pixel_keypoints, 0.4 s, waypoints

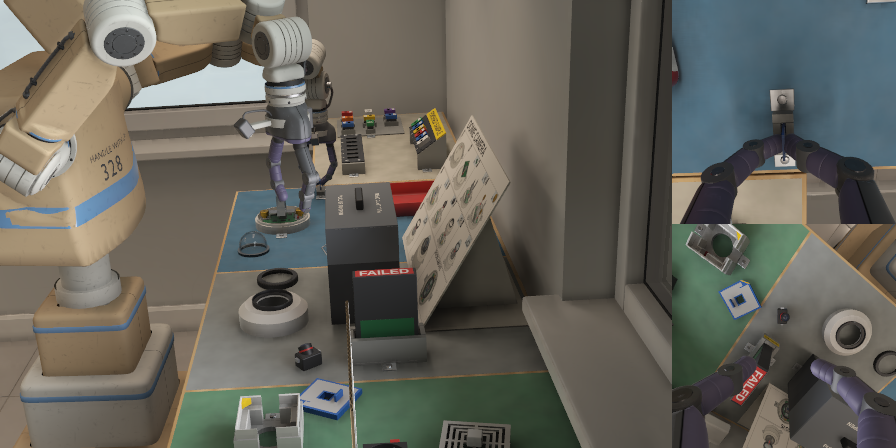R -65 -41 1416, 5 93 36, -56 -27 78, 47, tips 0 -32 146, 0 31 147. L -40 -109 2283, 6 93 36, -100 6 1, 0, tips 0 6 144, 0 -6 146. Base. Camera 1526, -6 -93 -36

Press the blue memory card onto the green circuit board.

R451344500469468499444449501i500500500 L475330486474403486482402485t500473482i500539470 B500500500
